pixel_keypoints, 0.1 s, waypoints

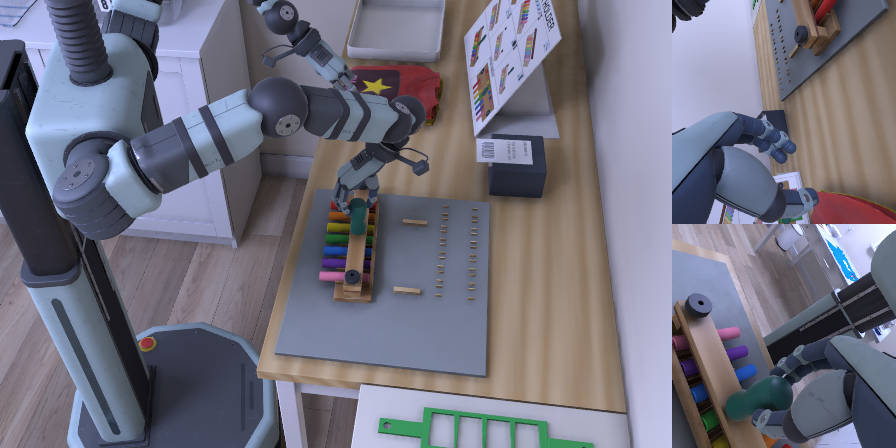R 41 -34 1441, 4 71 71, -95 24 -18, 29, tips 13 18 105, 20 60 106, 5 60 106, -8 34 55. L 16 -295 1661, 46 37 81, -58 -57 59, 36, tips 13 -15 104, 20 -64 105, 5 -64 105, -8 -34 56. Base. Camera 1908, -4 -70 -71

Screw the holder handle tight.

R519398500529469498512473502t500503499i500498500m500498500r500500500 L480251500498286501515306499t500500500i500500500m500500500r500500499 B500500500
